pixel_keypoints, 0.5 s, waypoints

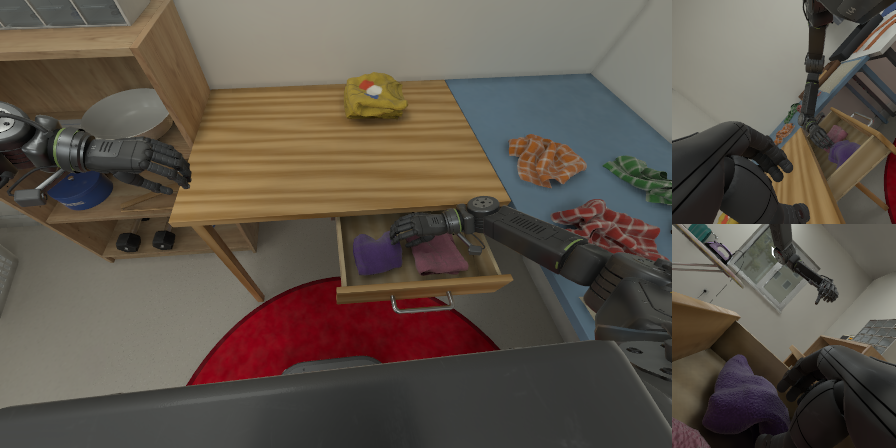R 172 49 681, -57 48 67, -82 -25 -52, 42, tips 13 12 104, 18 67 105, 3 66 106, -10 67 103, -23 69 92. L -283 -67 457, 42 38 82, -90 27 34, 31, tips 13 -18 104, 18 -61 105, 3 -61 105, -11 -61 102, -23 -63 91. Base. Head -6 57. Camera 1331, 0 -54 -84

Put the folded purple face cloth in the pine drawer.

R598498518571534519553525514t500500500i500500500m500501499r500499500l500500500 L258378500330448498348436502t500500500i500500500m500500500r500501500l500500500 B500500500 E500499
